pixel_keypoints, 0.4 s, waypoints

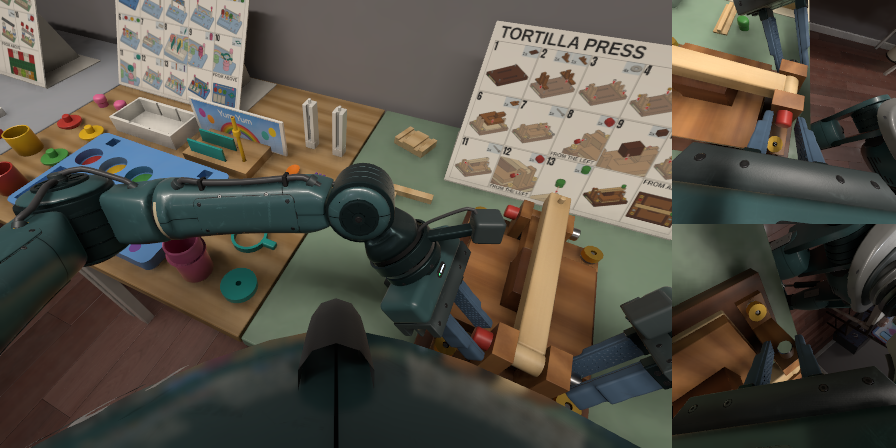R 256 166 349, -62 61 50, -42 28 -86, 31. L 159 126 378, 64 71 29, -48 67 -56, 31. Base. Head 0 51. Camera 497, 0 -63 -78

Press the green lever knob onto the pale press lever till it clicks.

R895636398769692434787753428 L553523407614673411627612417 B500501500 E501499
